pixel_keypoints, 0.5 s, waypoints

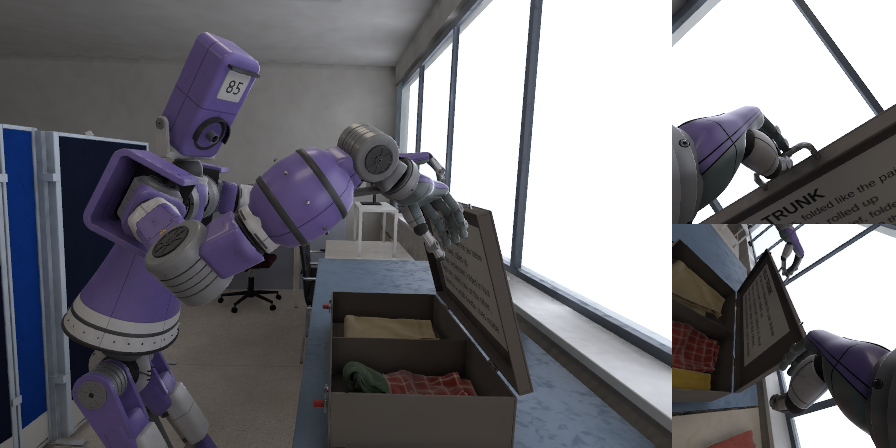R 176 34 729, 48 87 12, 48 -38 79, 40, tips 15 20 124, 21 75 125, 4 74 125, -13 75 122. L 260 -93 1134, 63 77 10, -78 63 7, 0, tips 15 -40 123, 21 -53 124, 4 -53 125, -12 -56 121. Base. Camera 543, 3 -99 -12

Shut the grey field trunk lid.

R572434498599542495610518501t500500500i500499500m500500500 L586387487613446487619439487t505475489i499510495m500505498r500503499 B464512499
